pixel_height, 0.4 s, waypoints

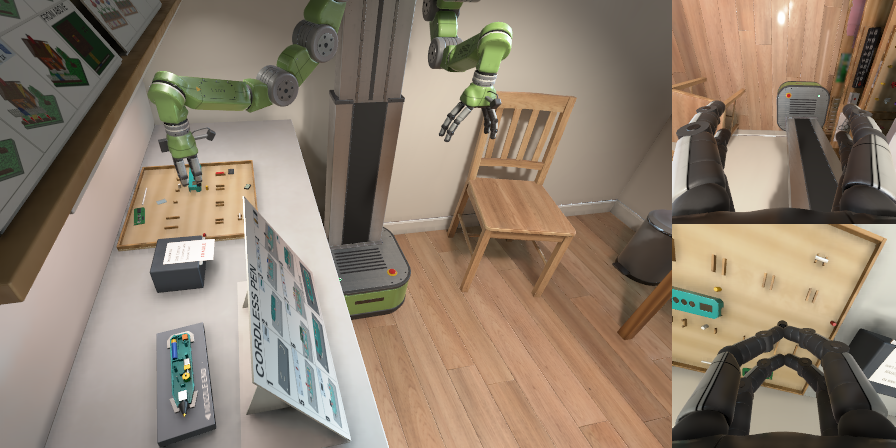R -381 597 905, 1 100 2, 51 2 -86, 0, tips 19 -7 146, 18 6 146, -18 6 146, -18 -5 146. L 419 481 1043, 0 100 0, -98 0 -22, 126, tips 18 74 147, 18 -74 147, -18 -74 147, -18 74 147. Base. Camera 734, 3 63 78, 100 -5 0

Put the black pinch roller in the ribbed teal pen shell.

R177191138499520501500t500509496i500487494m500487494r500512495 L467132253 B501500500
